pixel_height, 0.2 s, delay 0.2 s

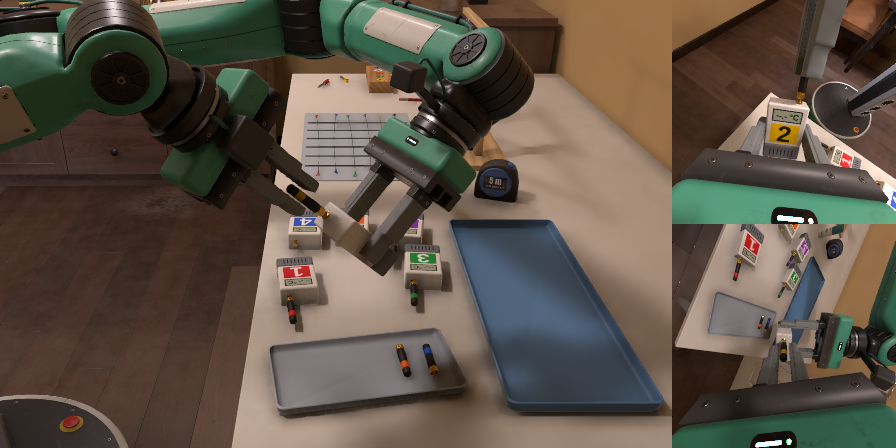R -36 271 584, 62 71 35, 48 -69 54, 16. L 24 329 604, -62 71 -34, -48 -1 88, 49. Camera 506, 0 46 89, 100 0 0

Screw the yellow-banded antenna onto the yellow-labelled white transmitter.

R297193235471467483484 L358235178500500500491
